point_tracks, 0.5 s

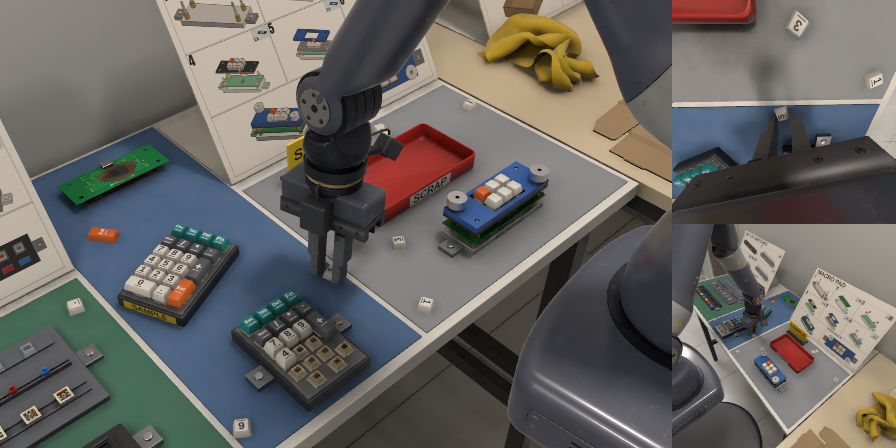R -9 51 933, -5 81 58, 86 33 -39, 19. Base. Camera 1477, 0 -75 -66
0: (332.9, 181.1, 0.864)
1: (313.8, 260.5, 0.941)
2: (341.8, 272.1, 0.926)
base: (0.000, 0.000, 0.000)

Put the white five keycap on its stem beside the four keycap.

0: (333.5, 183.4, 0.866)
1: (315.8, 263.3, 0.941)
2: (339.4, 273.3, 0.929)
